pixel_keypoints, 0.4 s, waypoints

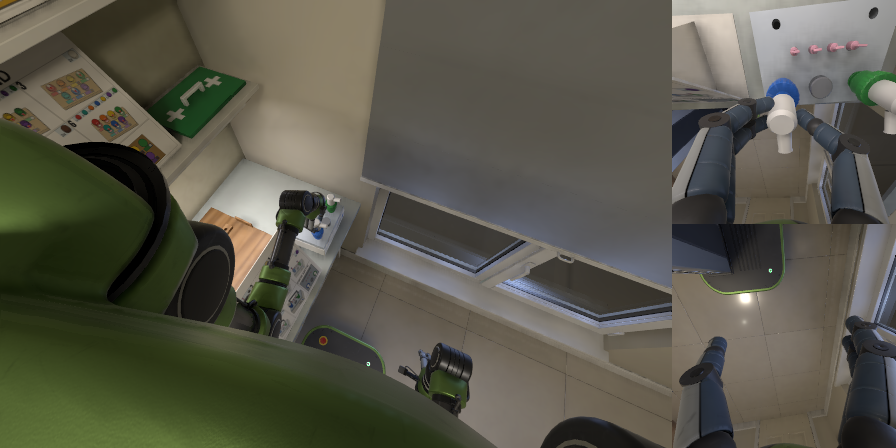R 250 475 792, 5 38 92, 42 -85 33, 126, tips 0 -75 146, 12 74 147, -12 74 147. L -72 -4 958, 1 48 88, 55 -74 40, 23, tips 0 20 145, 12 -19 146, -12 -20 147. Base. Head 25 62. Camera 1041, 0 -47 -88

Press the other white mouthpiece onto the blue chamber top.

R591740501572767499587693501i500500500m500500500 L477471503482493500478501506t500494498i500507498m500504499 B500500500 E500500
